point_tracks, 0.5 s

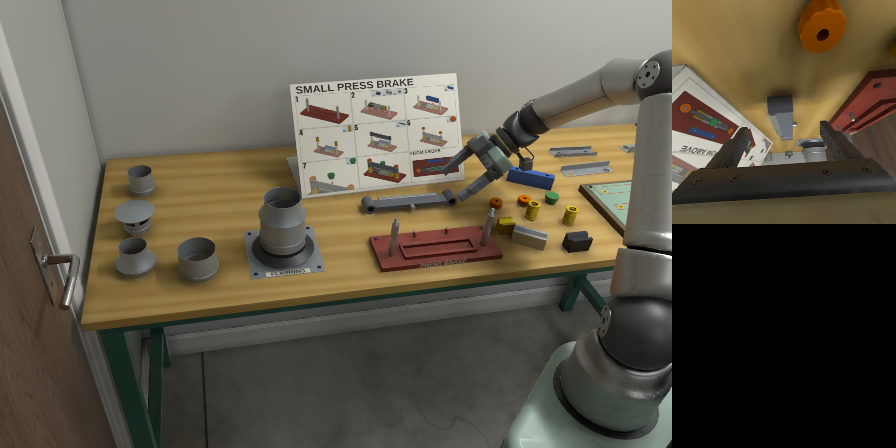R 269 -95 1304, -74 61 29, 21 62 -76, 94. Base. Camera 777, 5 -78 -62
0: (497.3, 146.6, 1.270)
1: (445.0, 167.3, 1.348)
2: (463.5, 195.5, 1.261)
base: (0.000, 0.000, 0.000)

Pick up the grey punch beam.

0: (493.8, 160.0, 1.294)
1: (445.7, 184.5, 1.356)
2: (457.1, 202.5, 1.301)
